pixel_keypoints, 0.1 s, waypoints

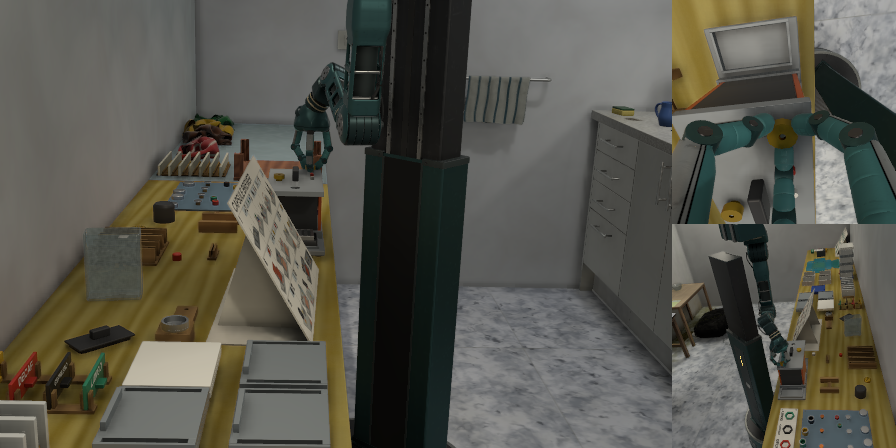R -65 -155 2170, -3 96 27, 83 18 -53, 20, tips 0 -19 151, 14 8 151, -18 10 152. Base. Camera 620, 3 -96 -27

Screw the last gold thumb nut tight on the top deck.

R474343499470410498478412501t500528483i468481474m535479473 B501500500
